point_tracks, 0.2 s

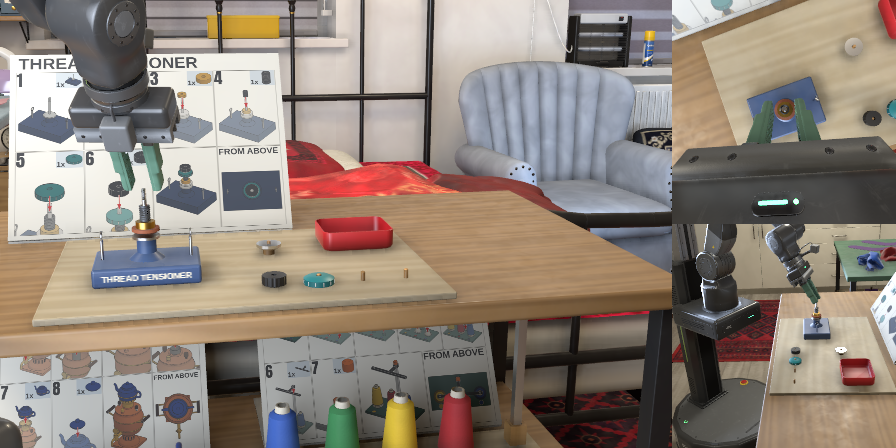R -235 -55 1011, 4 71 70, 100 1 -7, 25. Camera 328, 0 -97 -24
0: (119.9, 96.5, 0.927)
1: (123.3, 177.3, 1.012)
2: (159.4, 177.7, 1.009)

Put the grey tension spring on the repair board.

0: (121.8, 119.4, 0.934)
1: (125.0, 197.8, 1.020)
2: (160.9, 198.2, 1.017)
